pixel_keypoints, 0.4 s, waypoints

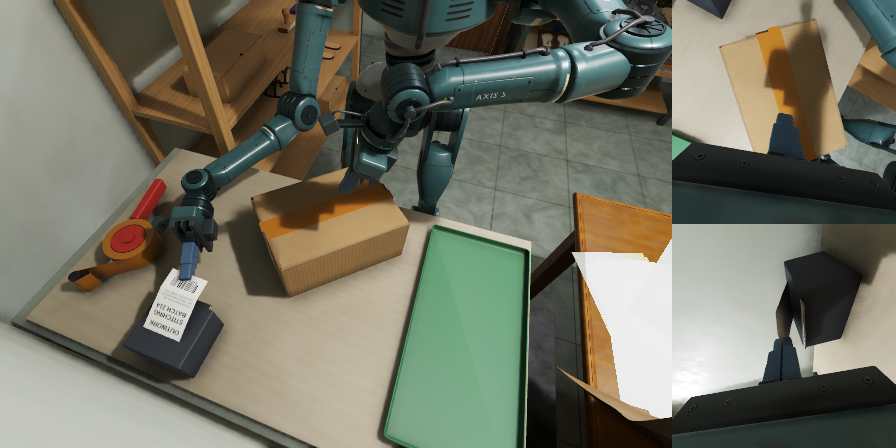R -280 96 628, 9 85 -51, 0 51 86, 0. L 18 -70 619, -36 52 78, 10 -81 58, 0. Base. Camera 682, -1 -59 -81

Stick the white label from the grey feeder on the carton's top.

R354438400348518396352524391 L538373500509434502508450497 B500500500
